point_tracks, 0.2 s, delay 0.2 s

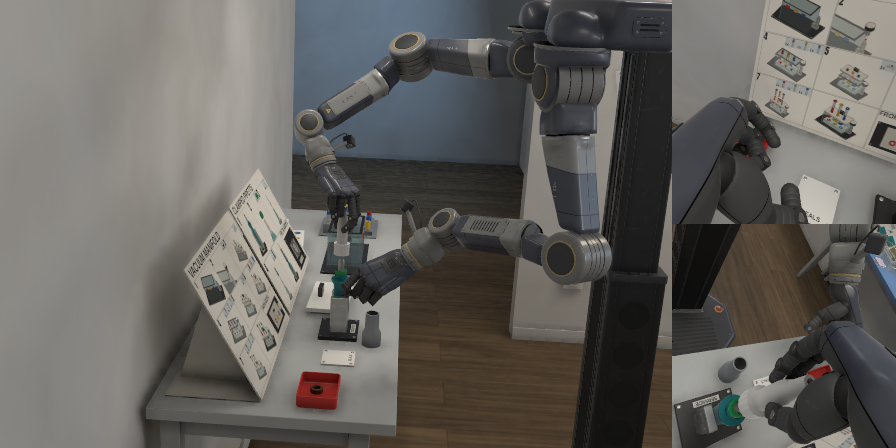R 16 3 2000, -3 96 28, 65 23 -73, 16, tips 15 29 124, 23 60 125, 6 61 125, -11 43 56, -22 42 51. L 48 145 1839, -39 62 68, 80 -15 59, 23, tips 16 -20 106, 17 -74 108, 6 -44 74, -10 -40 66, -21 -39 59. Base. Camera 831, 3 -96 -28
0: (344.2, 172.3, 1.967)
1: (337.1, 222.3, 2.013)
2: (347.5, 226.0, 1.987)
3: (0.015, 0.029, 0.124)
4: (0.023, 0.060, 0.125)
5: (0.006, 0.061, 0.125)
6: (-0.011, 0.043, 0.056)
7: (-0.022, 0.042, 0.051)
10: (383.0, 258.6, 1.757)
11: (366.4, 290.7, 1.852)
12: (350.1, 294.7, 1.826)
13: (0.016, -0.020, 0.106)
14: (0.017, -0.074, 0.108)
15: (0.006, -0.044, 0.074)
16: (-0.010, -0.040, 0.066)
17: (-0.021, -0.039, 0.059)
base: (0.000, 0.000, 0.000)

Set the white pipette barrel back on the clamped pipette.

0: (344.0, 178.9, 1.971)
1: (338.2, 229.5, 2.011)
2: (345.6, 231.4, 1.999)
3: (0.015, 0.043, 0.120)
4: (0.022, 0.053, 0.123)
5: (0.007, 0.055, 0.123)
6: (-0.011, 0.044, 0.055)
7: (-0.021, 0.041, 0.051)
10: (383.0, 258.6, 1.757)
11: (366.4, 290.7, 1.852)
12: (350.0, 294.8, 1.826)
14: (0.016, -0.074, 0.108)
